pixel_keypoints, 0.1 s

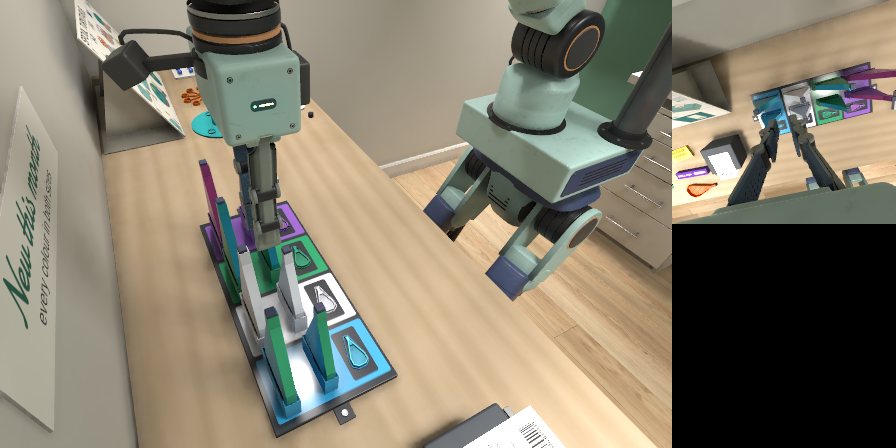R -78 -3 410, -4 73 68, -45 -62 64, 21. Base. Camera 543, 3 -73 -68

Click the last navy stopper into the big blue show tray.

R410272556430449547418419544 B500500500
